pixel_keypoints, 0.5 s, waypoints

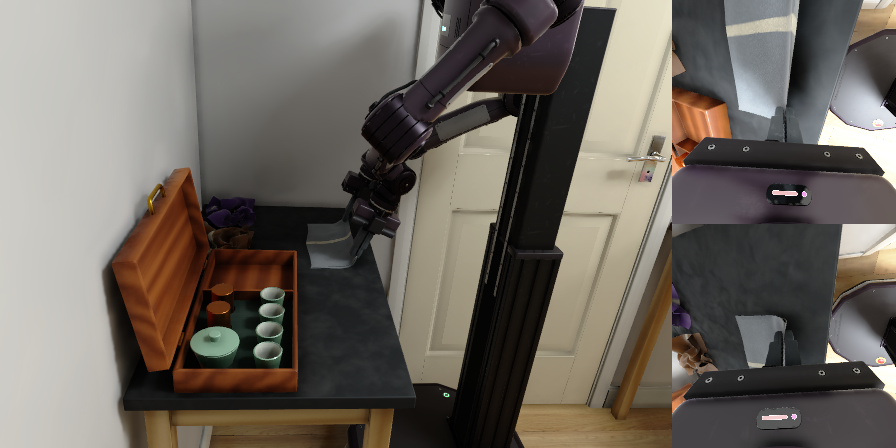R 33 -17 1412, -44 83 34, 89 37 25, 3. L 48 66 1235, -44 83 34, 89 37 25, 2. Base. Camera 600, 6 -91 -41

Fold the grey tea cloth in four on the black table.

R536440505510491503519498505 L548483505526546503521543504 B500500500
